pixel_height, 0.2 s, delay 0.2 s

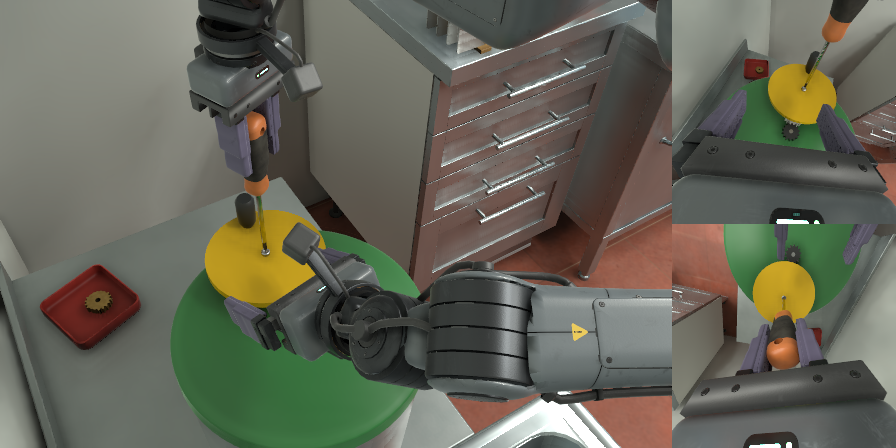R -88 467 530, 0 100 0, -59 0 -81, 33. L -61 567 431, -55 52 66, 77 -1 64, 94. Base. Camera 920, 0 74 67, 100 0 0

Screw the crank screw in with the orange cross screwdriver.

R252150453500395500469 L278284353 B500500500
